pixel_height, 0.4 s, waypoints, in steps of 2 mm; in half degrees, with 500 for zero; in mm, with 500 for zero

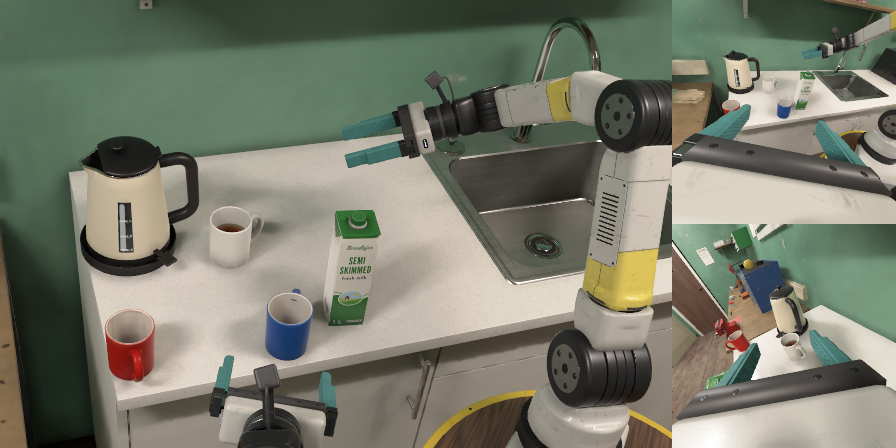R 134 959 1344, -93 36 -7, -4 9 99, 84. L 25 884 739, 2 42 91, 99 8 -6, 110. Camera 2140, 7 65 76, 99 -11 0

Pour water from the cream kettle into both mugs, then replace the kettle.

R299149571508489481496 L277365626475503498500
